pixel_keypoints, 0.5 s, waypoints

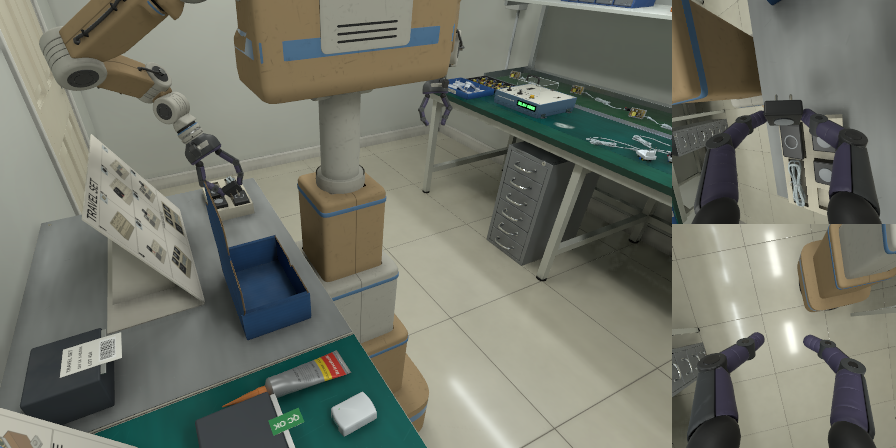R 359 -372 1464, 4 97 24, -98 8 -17, 46, tips 0 -31 146, 0 31 146. L -283 -102 1076, 51 78 36, -84 54 2, 37, tips 0 27 146, 0 -27 146. Base. Camera 1480, -1 -83 -56

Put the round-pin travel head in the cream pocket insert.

R598294500605346499590347501t500500500i500500500 L351359523374416547384409531t500490497i500515496 B500500499
